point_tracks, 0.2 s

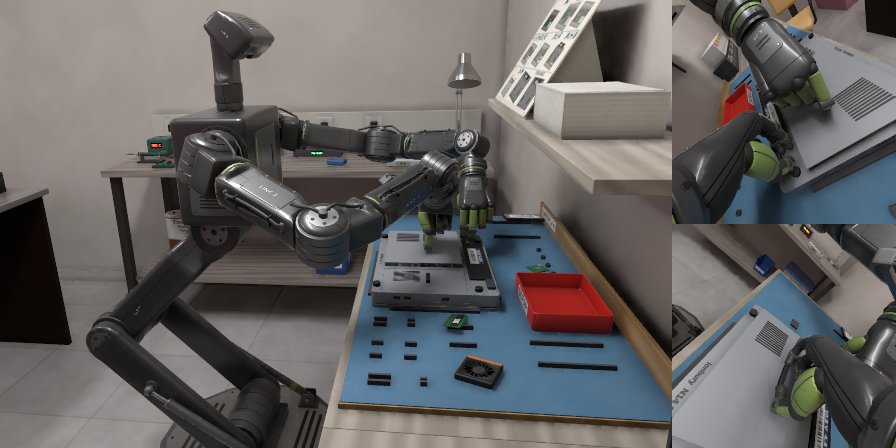R 206 51 1227, 3 96 29, 15 -29 95, 18, tips 17 25 107, 18 71 109, 6 45 63, -10 42 56, -22 42 51. L 306 27 1273, 5 95 30, 15 -30 94, 8, tips 15 -35 124, 24 -58 125, 6 -58 125, -10 -40 66, -22 -39 59. Base. Camera 485, -3 -95 -31
0: (427.4, 194.1, 1.192)
1: (426.6, 248.7, 1.209)
2: (426.3, 243.1, 1.245)
3: (0.017, 0.025, 0.107)
4: (0.018, 0.071, 0.109)
5: (0.006, 0.045, 0.063)
6: (-0.010, 0.042, 0.056)
7: (-0.022, 0.042, 0.051)
10: (467.6, 184.5, 1.237)
11: (465.7, 232.7, 1.286)
12: (466.6, 236.5, 1.260)
13: (0.015, -0.035, 0.124)
14: (0.024, -0.058, 0.125)
15: (0.006, -0.058, 0.125)
16: (-0.010, -0.040, 0.066)
17: (-0.022, -0.039, 0.059)
base: (0.000, 0.000, 0.000)

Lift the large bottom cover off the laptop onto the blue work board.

0: (427.4, 193.0, 1.191)
1: (426.6, 246.6, 1.215)
2: (426.4, 243.1, 1.237)
3: (0.020, 0.052, 0.093)
4: (0.023, 0.041, 0.089)
5: (0.007, 0.044, 0.063)
6: (-0.010, 0.043, 0.056)
7: (-0.021, 0.041, 0.051)
10: (467.2, 189.4, 1.242)
11: (465.3, 237.7, 1.288)
12: (466.0, 240.5, 1.269)
13: (0.016, -0.044, 0.121)
14: (0.023, -0.053, 0.124)
15: (0.006, -0.053, 0.123)
16: (-0.010, -0.040, 0.064)
17: (-0.021, -0.039, 0.057)
